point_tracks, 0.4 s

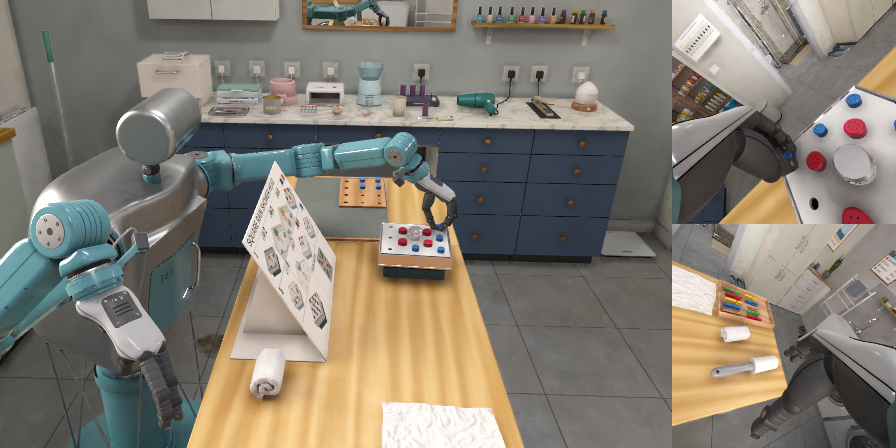R -237 208 740, -1 90 44, 71 32 -63, 96, tips 15 -12 123, 21 106 124, 4 106 125. L 264 2 1522, 1 90 43, -99 -5 12, 7, tips 16 -36 123, 24 -56 125, 5 -59 125. Base. Camera 1588, 1 -90 -44
0: (133.0, 309.2, 0.687)
1: (124.5, 366.8, 0.777)
2: (170.9, 412.7, 0.704)
3: (0.015, -0.012, 0.123)
4: (0.021, 0.106, 0.124)
5: (0.004, 0.106, 0.125)
10: (440.3, 180.6, 1.471)
11: (431.8, 223.6, 1.524)
12: (442.3, 224.1, 1.521)
13: (0.016, -0.036, 0.123)
14: (0.024, -0.056, 0.125)
15: (0.005, -0.059, 0.125)
base: (0.000, 0.000, 0.000)

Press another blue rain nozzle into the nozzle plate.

0: (135.7, 308.8, 0.688)
1: (126.7, 366.4, 0.778)
2: (173.3, 412.3, 0.704)
10: (441.1, 181.5, 1.471)
11: (433.0, 224.3, 1.525)
12: (440.8, 224.8, 1.522)
13: (0.015, -0.035, 0.123)
14: (0.024, -0.057, 0.125)
15: (0.005, -0.060, 0.125)
